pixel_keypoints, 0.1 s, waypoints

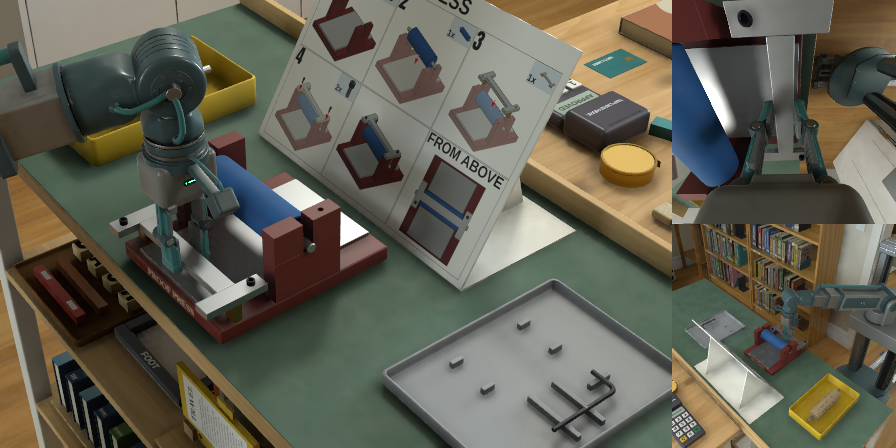R -169 30 1238, -1 80 60, -78 38 -51, 23. Base. Camera 832, 0 -80 -60

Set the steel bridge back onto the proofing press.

R339371484356502481339512490 B499500500
